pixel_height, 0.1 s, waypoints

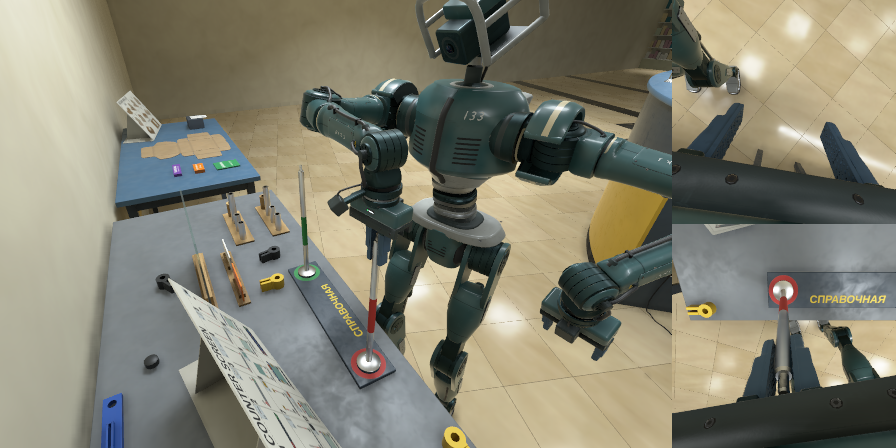R 78 389 521, 1 100 1, -64 0 76, 16. L 476 555 464, 36 90 26, 58 0 -81, 82. Base. Camera 721, 0 52 85, 100 0 0

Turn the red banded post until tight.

R376255332502578502496 L571338166501500500500 B500500500
